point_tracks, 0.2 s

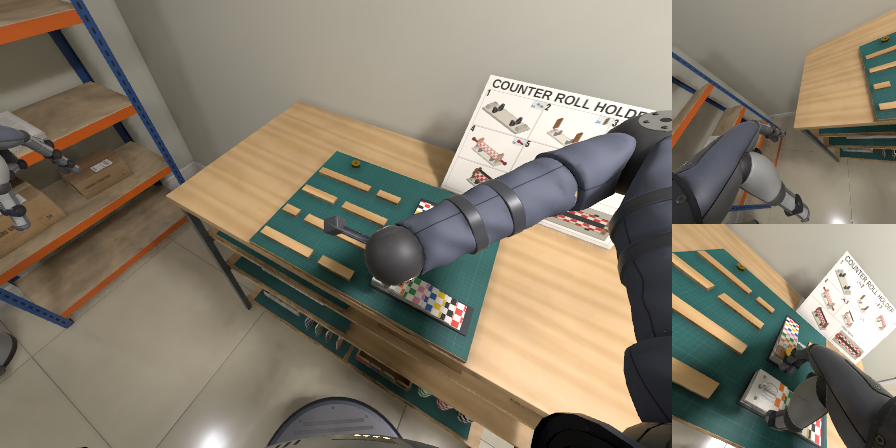R 120 86 549, 3 63 77, 53 -66 52, 62, tips 15 8 125, 24 85 125, 7 85 125, -10 40 65, -21 39 59. L -437 -49 414, 0 63 78, 6 78 -63, 96, tips 15 12 123, 23 -106 124, 6 -106 125, -10 -40 67, -21 -39 60. Base. Head -3 51. Camera 563, 0 -63 -78
0: (405.3, 229.2, 0.457)
1: (386.3, 282.0, 0.528)
2: (403.4, 251.5, 0.571)
3: (0.015, 0.008, 0.125)
4: (0.024, 0.085, 0.125)
5: (0.007, 0.085, 0.125)
6: (-0.010, 0.040, 0.065)
7: (-0.021, 0.039, 0.059)
10: (-38.7, 116.7, 0.321)
11: (19.7, 220.4, 0.377)
12: (66.5, 166.0, 0.450)
13: (0.015, 0.012, 0.123)
14: (0.023, -0.106, 0.124)
15: (0.006, -0.106, 0.125)
16: (-0.010, -0.040, 0.067)
17: (-0.021, -0.039, 0.060)
base: (0.000, 0.000, 0.000)
head: (-0.059, 0.891)

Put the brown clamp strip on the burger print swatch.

0: (405.2, 228.6, 0.455)
1: (386.3, 281.6, 0.527)
2: (403.5, 251.0, 0.570)
4: (0.024, 0.084, 0.125)
5: (0.007, 0.085, 0.126)
10: (-37.9, 117.4, 0.321)
11: (20.4, 220.9, 0.378)
12: (67.0, 166.4, 0.451)
15: (0.005, -0.106, 0.125)
16: (-0.010, -0.040, 0.066)
